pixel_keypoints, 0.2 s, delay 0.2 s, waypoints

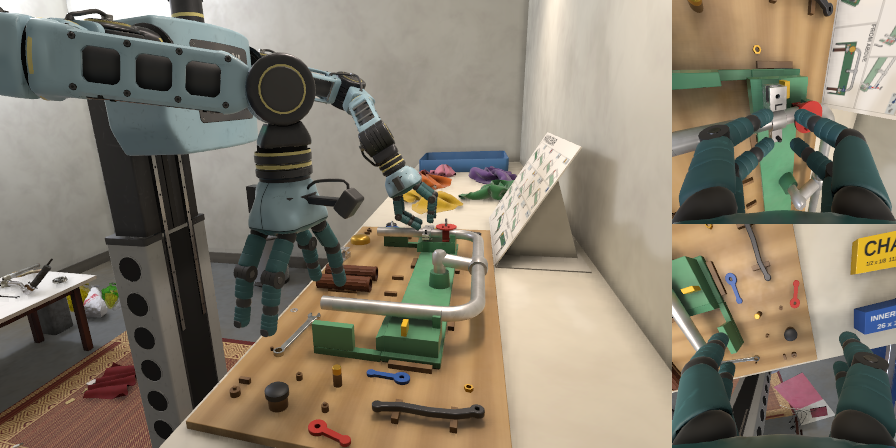R -47 79 476, 5 96 27, -54 25 -80, 112, tips 19 -66 131, 19 66 131, -19 66 131, -19 -66 131. L 210 -11 989, 52 85 7, 79 -46 -40, 21, tips 18 18 130, 19 -19 129, -19 -19 130, -19 15 130. Base. Camera 364, -6 -96 -26

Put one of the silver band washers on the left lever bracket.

R450448499490572499418640499t500500500i500500500m500500500r500500500 L584398469597473492576475492t500503501i500498502m500498501r500506501 B500500500
